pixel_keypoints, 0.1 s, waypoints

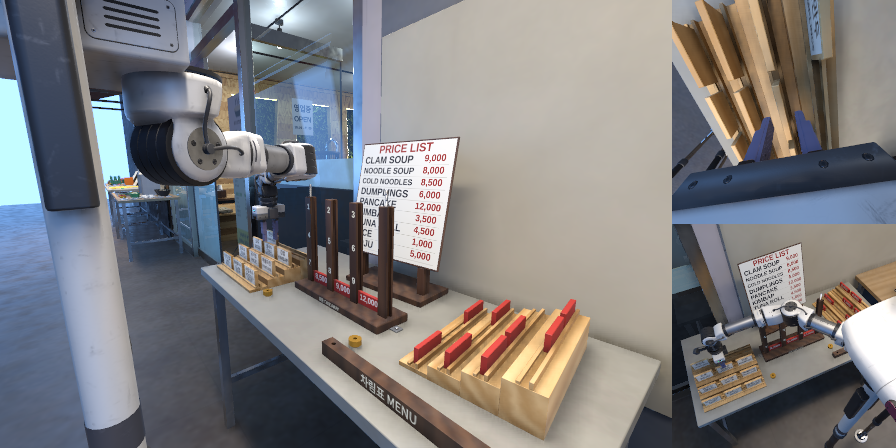R -247 49 1184, 1 98 19, 79 -13 59, 31. Base. Camera 391, -1 -98 -18

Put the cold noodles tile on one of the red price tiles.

R432483504427532505440528505 B501500500
